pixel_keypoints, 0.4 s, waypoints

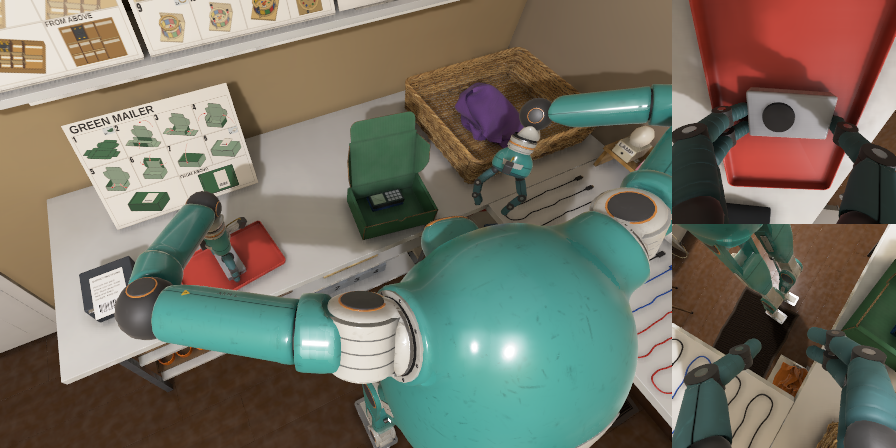R 402 -51 996, -24 85 47, -84 -43 33, 51, tips 0 -35 146, 12 34 146, -12 33 146. L -293 99 1033, -2 57 82, 58 67 -45, 87, tips 0 58 146, 12 -45 146, -12 -46 147. Base. Camera 936, 2 -56 -83

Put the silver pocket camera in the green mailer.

R675404500t500500500i500500500m500500500 L379513490397569495382534487t500475500i500517499m500517499 B500500499
